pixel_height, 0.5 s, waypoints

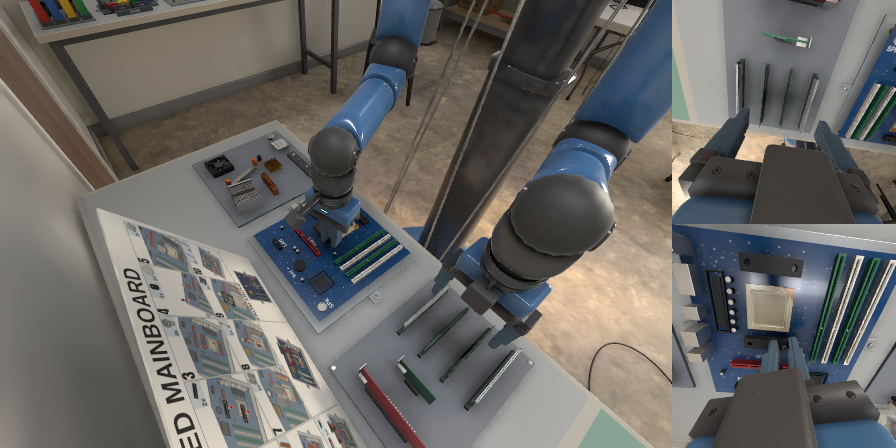R 5 518 375, 0 100 0, 82 0 -57, 15. L 211 429 179, 0 100 0, -62 0 78, 94. Base. Camera 556, 2 78 62, 100 -3 0

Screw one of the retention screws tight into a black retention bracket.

R331236038500524500485 L467309126 B500500500
